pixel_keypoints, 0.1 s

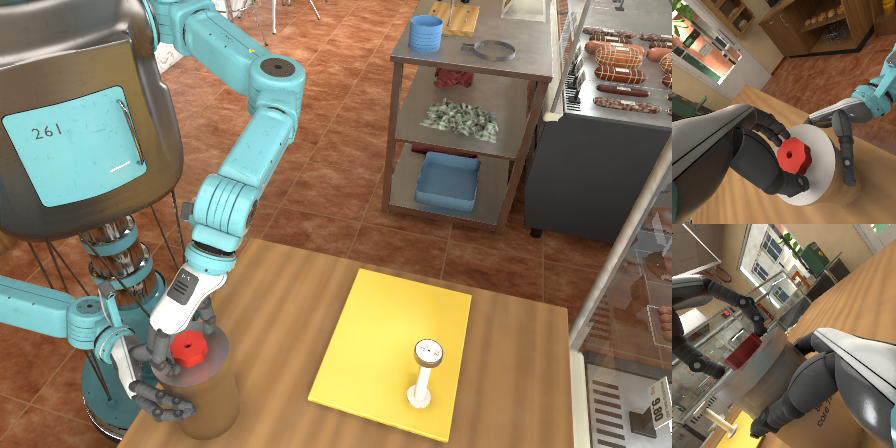R -220 228 770, 100 2 4, 2 66 -75, 96, tips 15 -11 123, 21 105 124, 4 103 126. L -210 173 720, 0 74 67, 56 -56 61, 58, tips 16 -10 125, 24 -83 126, 6 -82 126. Base. Camera 799, 1 -75 -67

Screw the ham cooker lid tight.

R279719499364677494350768506t502534504i499481504m500483500 L334596500365645508339715492t499501500i500499500m501498500
